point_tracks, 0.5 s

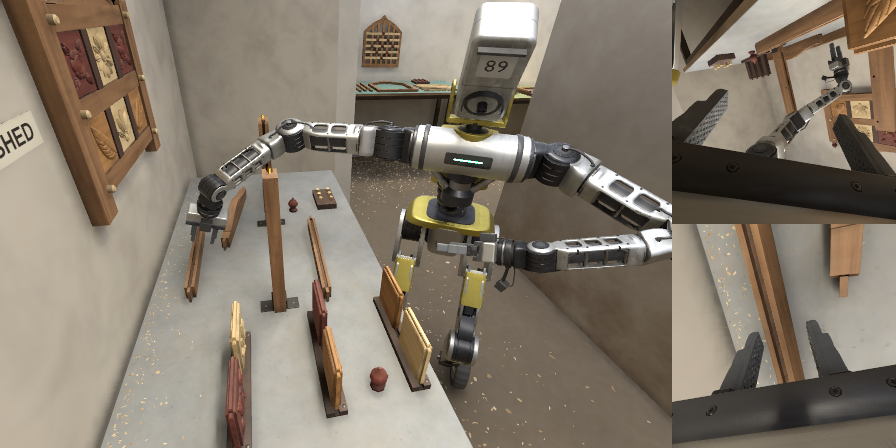R -416 45 1083, -37 69 62, 92 17 36, 46. L 297 61 913, -83 -8 55, -55 -2 -84, 110. Base. Camera 695, 3 -85 -53
0: (207.6, 210.1, 1.008)
1: (190.8, 235.6, 1.071)
2: (213.1, 238.8, 1.095)
10: (497.2, 251.4, 0.847)
11: (440.4, 246.8, 0.858)
12: (454.1, 245.1, 0.967)
base: (0.000, 0.000, 0.000)

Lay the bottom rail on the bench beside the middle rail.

0: (204.0, 210.7, 1.011)
1: (186.7, 235.5, 1.073)
2: (209.0, 239.0, 1.098)
10: (497.2, 251.4, 0.847)
11: (440.4, 246.8, 0.859)
12: (454.1, 245.1, 0.967)
